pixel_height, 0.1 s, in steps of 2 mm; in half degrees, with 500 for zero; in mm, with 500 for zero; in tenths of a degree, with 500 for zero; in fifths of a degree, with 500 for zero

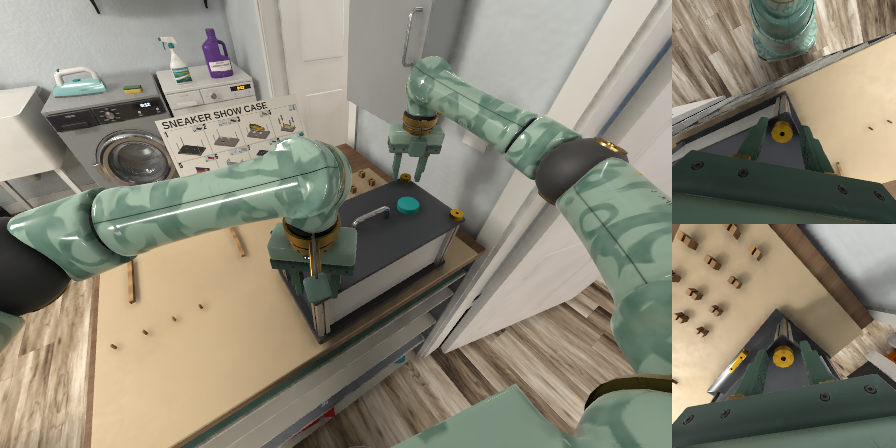R 175 363 538, 0 100 0, 100 0 -6, 44. L -30 363 221, -1 100 -1, -99 0 10, 44. Base. Head -20 45. Camera 1419, 0 70 71, 100 0 0

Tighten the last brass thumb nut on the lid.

R405175528 L317286528 B500500500 E500500
